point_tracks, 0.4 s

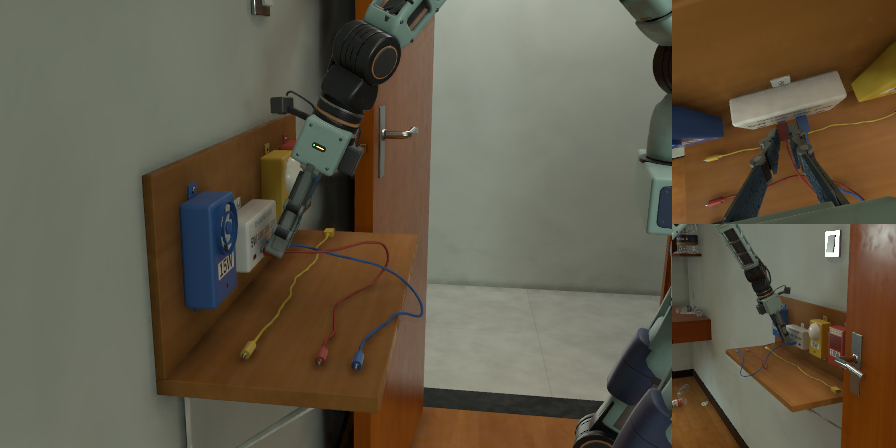R -77 21 1016, -41 86 30, 17 -26 95, 17. Camera 368, 0 -97 -25
0: (315.1, 161.9, 0.980)
1: (277.1, 241.4, 0.999)
2: (283.4, 234.1, 1.034)

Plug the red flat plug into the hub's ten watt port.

0: (302.1, 161.4, 0.983)
1: (264.5, 238.1, 1.010)
2: (268.2, 234.3, 1.029)
